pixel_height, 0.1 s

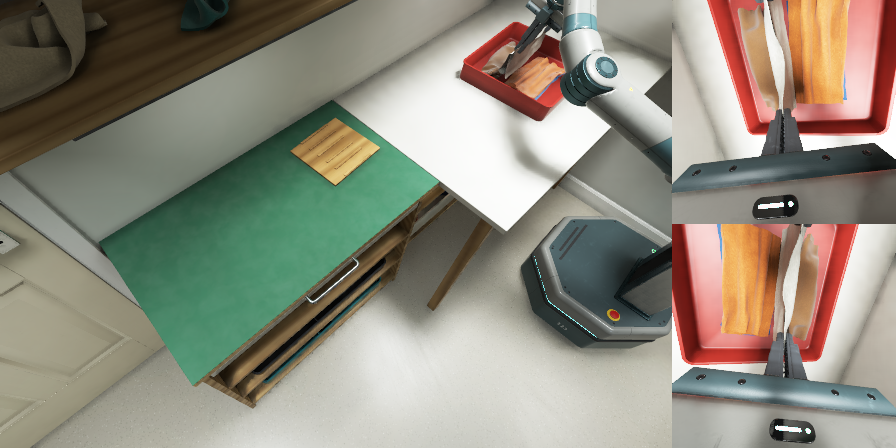R 745 752 1278, -17 97 18, -68 -25 69, 3. L 619 752 1154, -17 97 18, 68 25 -69, 3. Base. Camera 903, 0 85 52, 100 0 0

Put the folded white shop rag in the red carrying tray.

R544030134502500502501 L517051134502500501497 B500500500
